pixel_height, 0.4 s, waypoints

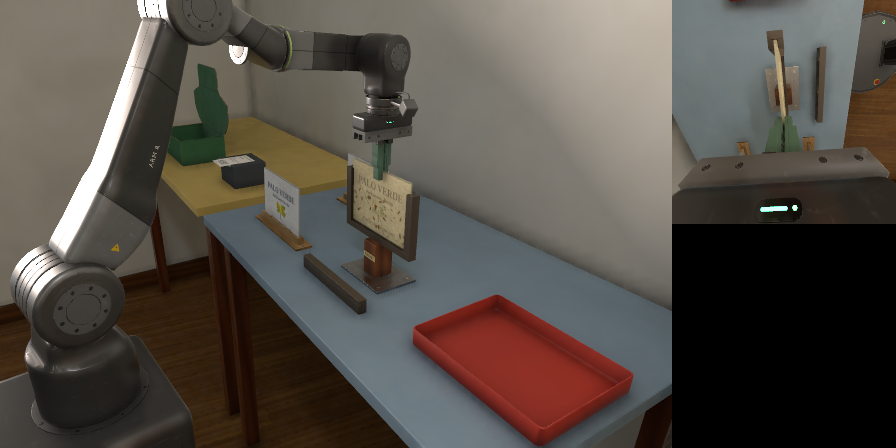R 89 318 977, 0 100 0, -86 0 -52, 2. Base. Camera 548, 0 40 92, 100 0 0

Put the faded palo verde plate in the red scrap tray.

R386095382500500499498 B500500500
